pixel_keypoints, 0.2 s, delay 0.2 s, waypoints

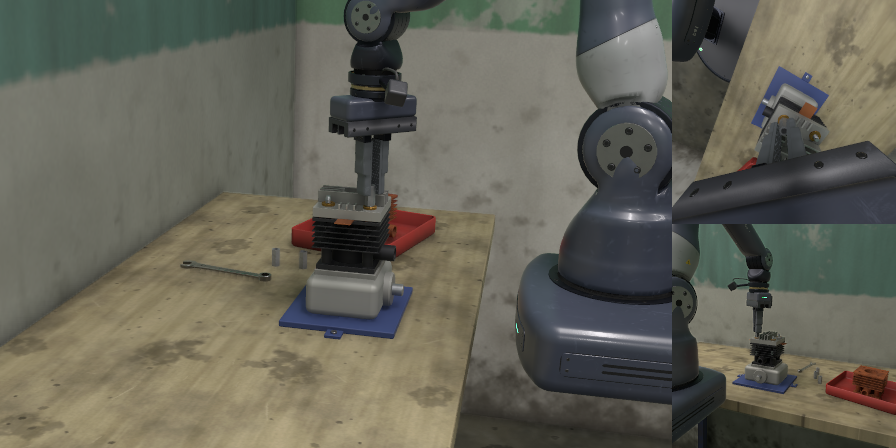R 47 -52 1226, -3 96 28, -84 13 -53, 11. Base. Camera 1238, 3 -96 -27

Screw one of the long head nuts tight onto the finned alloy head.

R538308500541441491526439509 B500500500
